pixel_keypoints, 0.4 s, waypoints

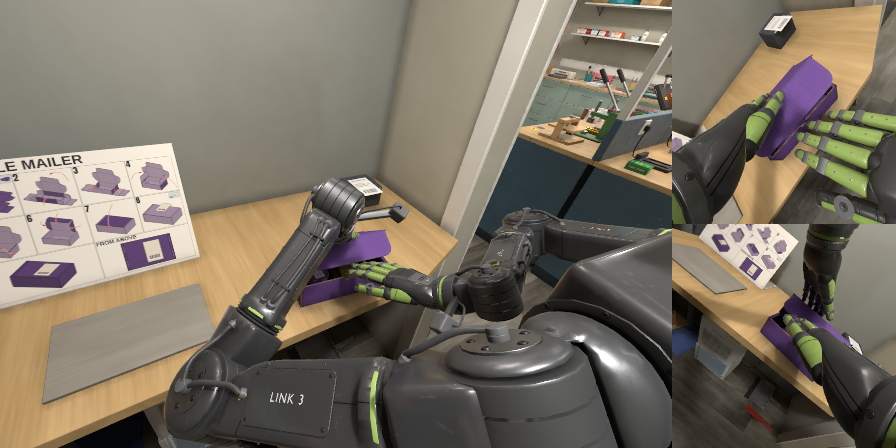R 93 175 618, -33 70 63, -63 -66 40, 30, tips 56 104 74, 27 143 97, 4 154 102, -18 145 97, -40 123 85. L 8 93 658, -1 88 47, 9 47 -88, 30, tips 55 -104 74, 26 -145 95, 4 -153 102, -18 -145 97, -39 -123 85. Base. Camera 1454, 10 -81 -58

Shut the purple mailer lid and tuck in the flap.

R567562533549632528530601530t500500500i500499501m500500500r500500500l500500501 L503489501504577496501553504t500500500i501499499m500500500r500500500l500500500 B500500500
